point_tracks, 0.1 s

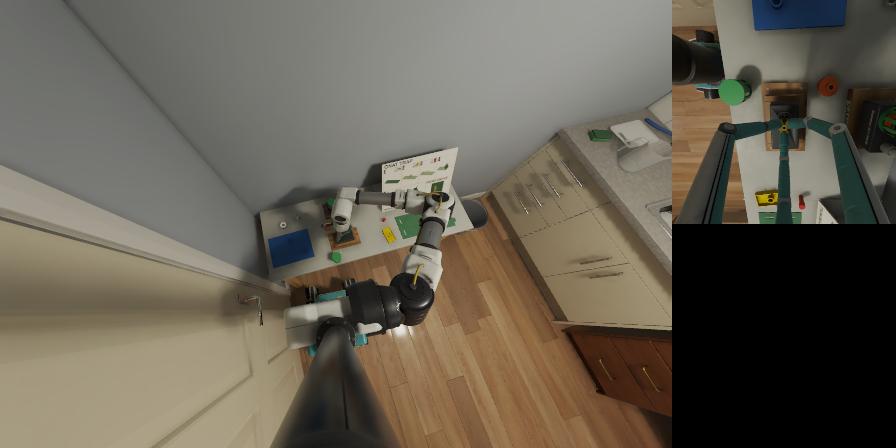R 25 55 1172, 1 37 93, 27 -89 36, 7, tips 0 -9 199, 9 6 199, -9 5 199. Camera 1212, 0 -36 -93
0: (340.2, 225.2, 1.061)
1: (339.2, 235.9, 1.167)
2: (340.5, 231.2, 1.177)
3: (0.000, -0.009, 0.199)
4: (0.009, 0.006, 0.199)
5: (-0.009, 0.005, 0.199)

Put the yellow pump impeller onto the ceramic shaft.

0: (340.3, 225.6, 1.066)
1: (339.5, 235.6, 1.174)
2: (340.5, 232.1, 1.181)
3: (0.000, 0.005, 0.194)
4: (-0.006, -0.006, 0.193)
5: (0.006, -0.006, 0.192)
